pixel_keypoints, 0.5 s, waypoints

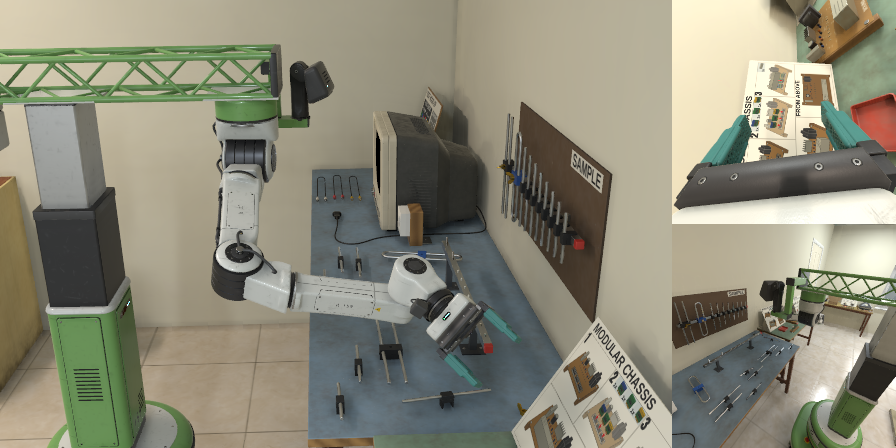R 275 235 1305, 59 58 -56, -63 77 13, 94. Base. Camera 978, -2 -93 -36

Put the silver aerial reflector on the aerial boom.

R604675536671671541648758529
